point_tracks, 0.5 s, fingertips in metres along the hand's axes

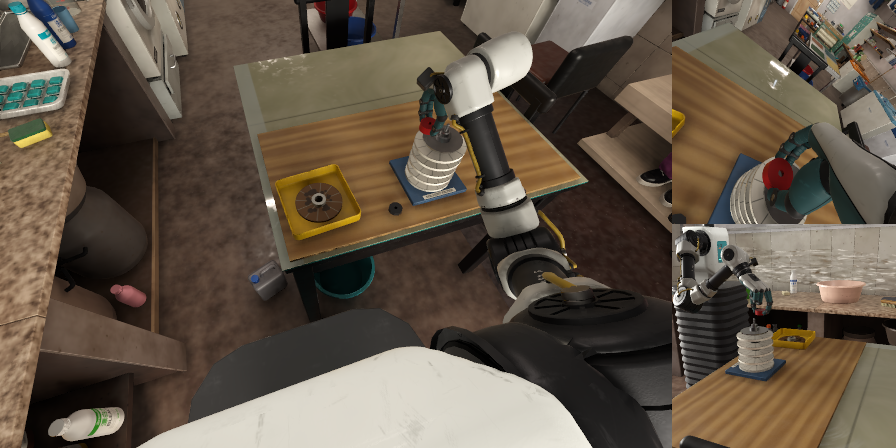R 217 -234 657, 0 51 86, -16 -85 50, 33, tips 15 20 124, 24 68 126, 6 68 126, -10 42 56, -22 42 51. Base. Camera 670, 1 -51 -86
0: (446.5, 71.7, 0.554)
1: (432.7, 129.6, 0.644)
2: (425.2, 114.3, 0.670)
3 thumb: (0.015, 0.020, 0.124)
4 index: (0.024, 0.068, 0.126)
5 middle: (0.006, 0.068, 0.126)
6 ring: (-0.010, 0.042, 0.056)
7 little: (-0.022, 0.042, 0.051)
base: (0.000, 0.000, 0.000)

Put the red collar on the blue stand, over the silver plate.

0: (472.9, 64.1, 0.557)
1: (454.7, 120.5, 0.651)
2: (448.0, 110.0, 0.670)
3 thumb: (0.016, 0.036, 0.121)
4 index: (0.023, 0.062, 0.124)
5 middle: (0.006, 0.060, 0.123)
6 ring: (-0.011, 0.043, 0.056)
7 little: (-0.021, 0.041, 0.051)
